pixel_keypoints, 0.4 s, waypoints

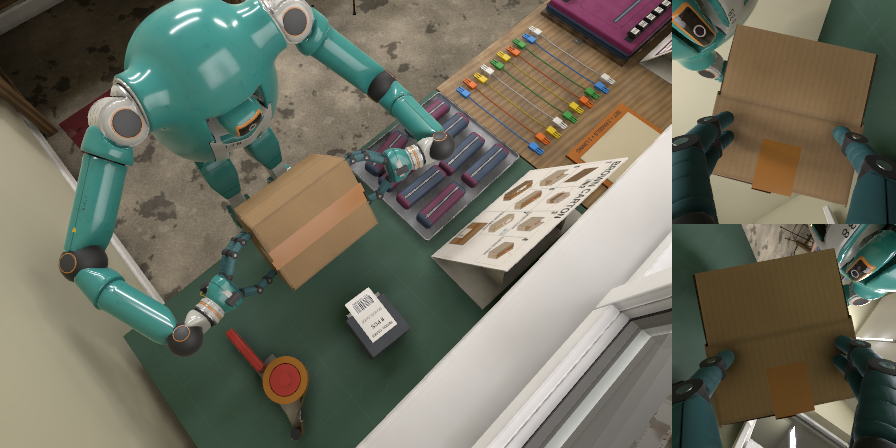R -185 78 957, 54 -68 50, -40 -73 -56, 111, tips 0 -65 145, 12 63 147, -12 63 147. L 46 -105 1028, -92 39 4, 34 75 57, 110, tips 0 64 145, 12 -62 147, -12 -64 146. Base. Camera 1096, -2 -38 -93

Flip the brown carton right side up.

R387604516433565511412522488t500502500i500499500m500499500 L557409516519462508511411488t500500500i500500500m500505502 B500500500
